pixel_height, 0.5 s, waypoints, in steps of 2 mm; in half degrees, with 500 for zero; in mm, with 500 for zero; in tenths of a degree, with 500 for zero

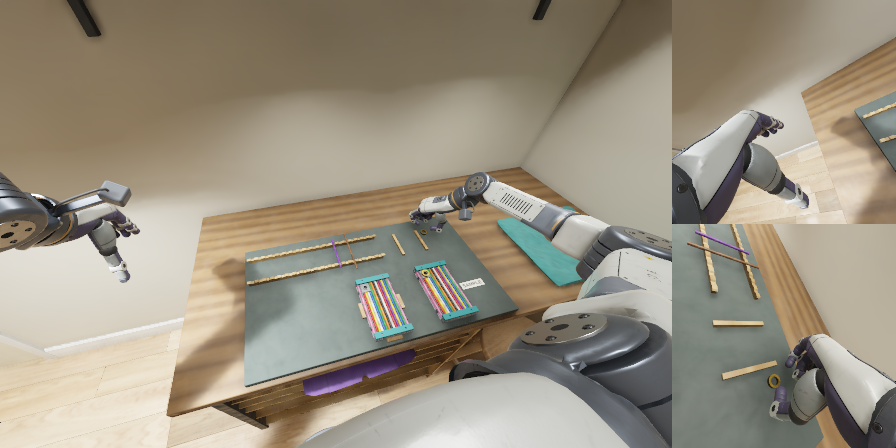R 297 592 565, 0 100 0, -86 0 51, 18, tips 16 24 107, 17 70 107, 6 43 74, -10 41 66, -22 39 59. L -391 360 284, 0 100 0, 42 0 -91, 96, tips 15 12 123, 21 -106 124, 4 -106 125, -13 -107 122, -28 -104 102. Base. Camera 1430, 0 71 70, 100 0 0

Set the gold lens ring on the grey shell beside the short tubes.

R422231408500500500501t500500500i500500500m501500500r500500500l500500500 L126250534 B500500500
